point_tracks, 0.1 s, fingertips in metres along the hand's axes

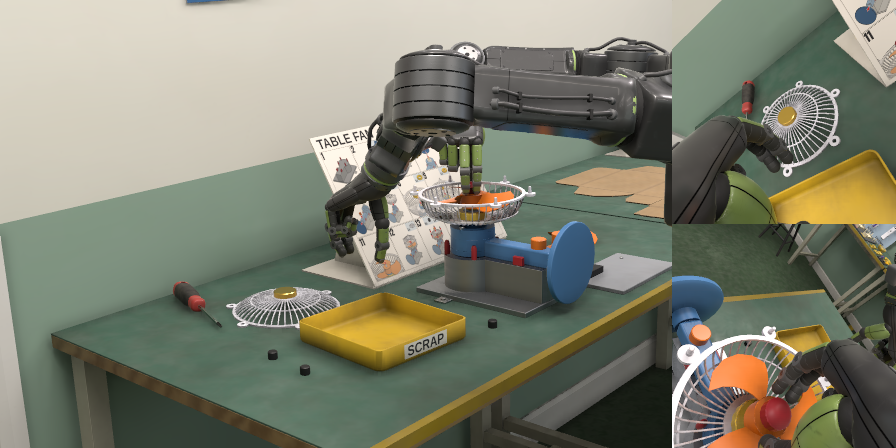R 237 -72 1680, 5 97 25, -18 25 -95, 37, tips 15 21 124, 24 73 126, 6 73 125, -10 40 66, -21 39 60. L 41 42 1515, 5 96 26, 73 14 -67, 54, tips 15 -12 124, 24 -81 125, 6 -81 125, -10 -41 66, -21 -39 59. Base. Camera 557, -5 -97 -25
0: (469.7, 113.4, 1.650)
1: (471.6, 178.4, 1.707)
2: (470.1, 185.4, 1.653)
3 thumb: (0.015, 0.021, 0.124)
4 index: (0.024, 0.073, 0.126)
5 middle: (0.006, 0.073, 0.125)
6 ring: (-0.010, 0.040, 0.066)
7 little: (-0.021, 0.039, 0.060)
10: (357.6, 174.9, 1.484)
11: (379.0, 253.2, 1.490)
12: (343.7, 245.8, 1.539)
13 thumb: (0.015, -0.012, 0.124)
14 index: (0.024, -0.081, 0.125)
15 middle: (0.006, -0.081, 0.125)
16 ring: (-0.010, -0.041, 0.066)
17 little: (-0.021, -0.039, 0.059)
base: (0.000, 0.000, 0.000)

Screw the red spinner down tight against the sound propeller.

0: (469.4, 113.0, 1.649)
1: (465.8, 178.1, 1.707)
2: (474.9, 184.8, 1.652)
5 middle: (0.006, 0.073, 0.126)
10: (357.6, 175.0, 1.483)
11: (379.1, 253.4, 1.490)
12: (343.6, 246.0, 1.539)
14 index: (0.024, -0.082, 0.125)
16 ring: (-0.010, -0.041, 0.065)
